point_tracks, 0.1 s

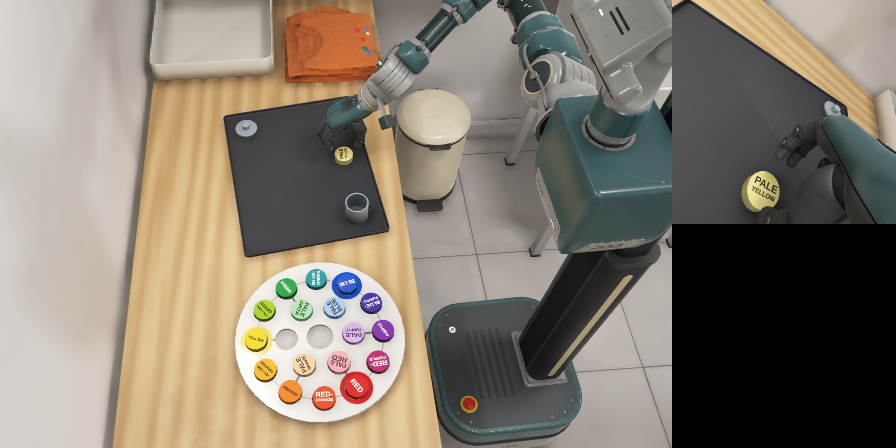R 18 -189 1508, 1 54 84, -100 2 0, 49, tips 15 15 124, 24 78 126, 6 79 126, -10 41 66, -22 39 60. Base. Camera 1232, -1 -54 -84
0: (342.9, 107.3, 1.407)
1: (357.4, 142.3, 1.508)
2: (328.0, 142.8, 1.508)
3: (0.015, 0.015, 0.124)
4: (0.024, 0.078, 0.126)
5: (0.006, 0.079, 0.126)
6: (-0.010, 0.041, 0.066)
7: (-0.022, 0.039, 0.060)
base: (0.000, 0.000, 0.000)

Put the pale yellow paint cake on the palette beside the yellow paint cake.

0: (342.9, 108.4, 1.414)
1: (357.2, 143.0, 1.516)
2: (327.9, 143.3, 1.515)
6: (-0.010, 0.041, 0.065)
7: (-0.021, 0.039, 0.060)
